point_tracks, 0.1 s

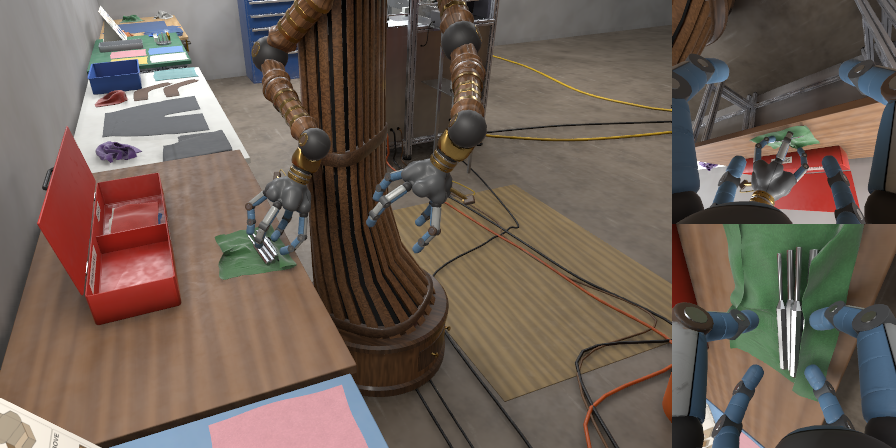R -182 40 1332, -45 86 24, 86 49 -16, 84, tips 0 -51 179, 52 0 179, 0 52 179, -51 0 179. L 153 -8 1238, -48 71 52, 48 71 -52, 160, tips 0 89 179, 90 0 179, 0 -90 179, -90 0 179. Base. Camera 1599, -3 -86 -51
0: (286.2, 198.8, 1.303)
1: (250.9, 228.3, 1.340)
2: (283.3, 247.6, 1.324)
3: (0.000, -0.051, 0.179)
4: (0.052, 0.000, 0.179)
5: (0.000, 0.052, 0.179)
6: (-0.051, 0.000, 0.179)
10: (424.2, 183.5, 1.175)
11: (417.1, 246.0, 1.191)
12: (377.8, 195.1, 1.285)
13: (0.000, 0.089, 0.179)
14: (0.090, 0.000, 0.179)
15: (0.000, -0.090, 0.179)
16: (-0.090, 0.000, 0.179)
base: (0.000, 0.000, 0.000)

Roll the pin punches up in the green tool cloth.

0: (285.2, 198.0, 1.301)
1: (249.8, 227.5, 1.338)
2: (282.2, 246.9, 1.322)
3: (0.000, -0.052, 0.179)
6: (-0.052, 0.000, 0.179)
10: (424.3, 183.5, 1.175)
11: (417.2, 246.0, 1.191)
12: (377.9, 195.1, 1.285)
13: (0.000, 0.090, 0.179)
14: (0.090, 0.000, 0.178)
15: (0.000, -0.089, 0.178)
16: (-0.090, 0.000, 0.178)
